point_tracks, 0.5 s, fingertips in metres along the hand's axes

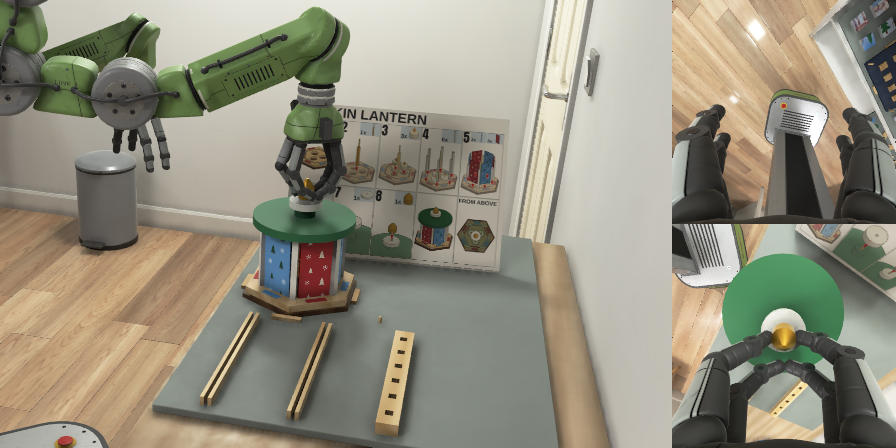R -41 -54 1337, -6 93 37, 90 -11 42, 21, tips 18 -19 146, 18 19 146, -18 7 142, -18 -7 142. L -417 -146 1722, -7 93 37, 65 32 -69, 126, tips 18 74 147, 18 -74 147, -18 -74 147, -18 74 147. Base. Camera 657, 7 -93 -37
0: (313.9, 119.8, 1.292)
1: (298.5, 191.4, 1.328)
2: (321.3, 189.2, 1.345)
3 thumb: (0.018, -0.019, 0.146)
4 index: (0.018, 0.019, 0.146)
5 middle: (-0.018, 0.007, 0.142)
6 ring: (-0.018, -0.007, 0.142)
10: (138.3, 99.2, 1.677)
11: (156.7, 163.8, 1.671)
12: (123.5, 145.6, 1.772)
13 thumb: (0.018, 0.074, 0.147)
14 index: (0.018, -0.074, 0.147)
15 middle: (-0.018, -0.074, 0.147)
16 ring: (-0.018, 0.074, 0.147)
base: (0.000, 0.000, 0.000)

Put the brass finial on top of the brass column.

0: (303.7, 119.4, 1.293)
1: (293.6, 188.0, 1.344)
2: (306.4, 191.7, 1.331)
3 thumb: (0.018, -0.007, 0.141)
4 index: (0.018, 0.005, 0.141)
5 middle: (-0.018, 0.004, 0.140)
6 ring: (-0.018, -0.005, 0.141)
10: (138.3, 99.2, 1.677)
11: (156.6, 163.8, 1.672)
12: (123.4, 145.6, 1.772)
